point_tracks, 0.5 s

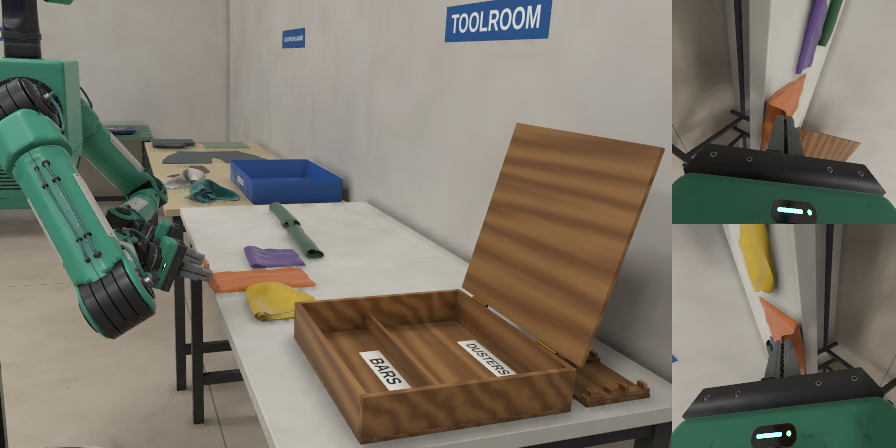R -302 118 1487, 80 30 52, -41 91 10, 2. L -340 86 1593, 90 39 21, 41 -90 -11, 2. Base. Camera 1378, 4 -97 -24
0: (155.3, 259.9, 1.424)
1: (206.2, 269.7, 1.486)
2: (202.5, 278.4, 1.488)
10: (151.5, 239.2, 1.569)
11: (199.6, 253.6, 1.592)
12: (196.1, 261.7, 1.594)
base: (0.000, 0.000, 0.000)

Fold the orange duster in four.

0: (179.6, 232.3, 1.426)
1: (222.2, 257.6, 1.490)
2: (216.2, 264.5, 1.490)
10: (172.5, 214.3, 1.571)
11: (213.6, 242.1, 1.596)
12: (208.0, 248.6, 1.596)
